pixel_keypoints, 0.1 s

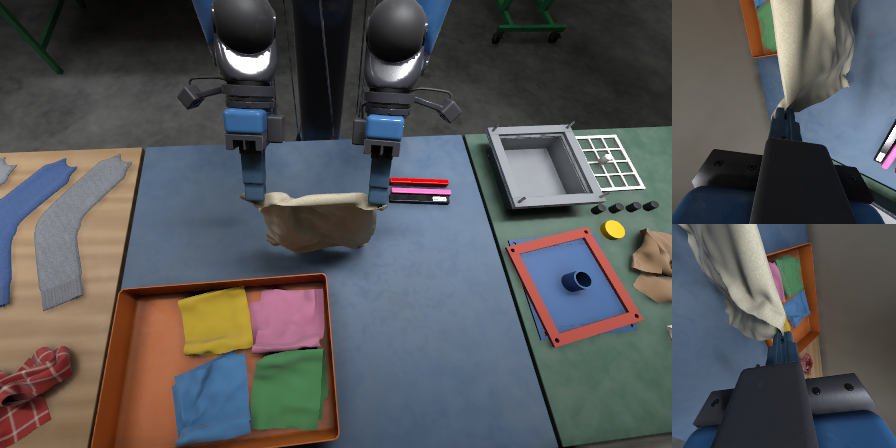R -125 -51 470, -5 90 43, 3 43 -90, 2. L 67 -46 482, -5 90 42, 20 -41 89, 2. Base. Camera 704, 6 -39 -92

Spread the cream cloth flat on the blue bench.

R414328500421446504418455495 L549338500541453496540458504 B500500500
